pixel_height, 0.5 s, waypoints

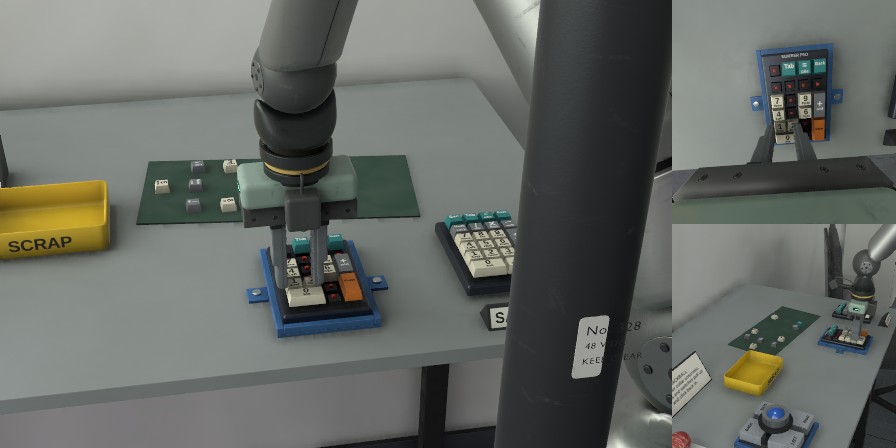R -37 597 902, 0 100 3, 98 -1 18, 26. Camera 647, 0 51 86, 100 0 0

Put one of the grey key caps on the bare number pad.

R233176063522495506500
